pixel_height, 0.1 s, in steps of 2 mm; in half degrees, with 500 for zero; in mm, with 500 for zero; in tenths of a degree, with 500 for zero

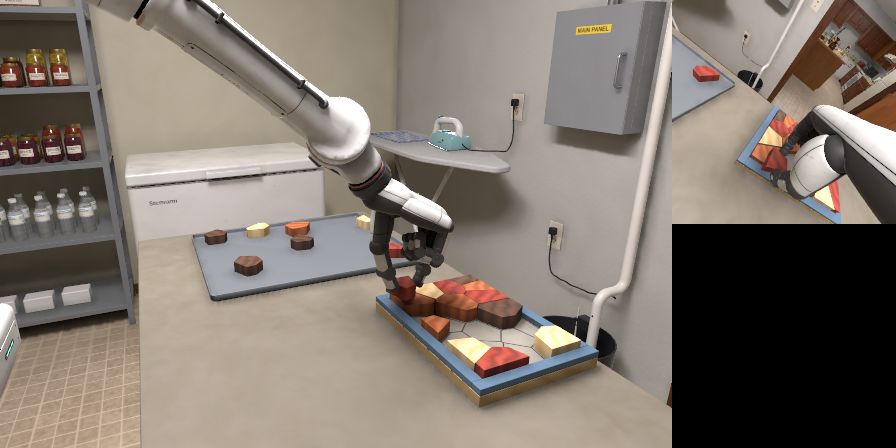R 111 352 748, 0 100 0, 91 0 42, 14, tips 21 42 176, 22 93 178, 10 64 91, -14 60 81, -30 58 74. Base. Camera 1283, -1 32 95, 100 2 0

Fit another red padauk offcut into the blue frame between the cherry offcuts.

R414283464499516500486t500506499i501494499m500500500r500500499l501500500 B500500500
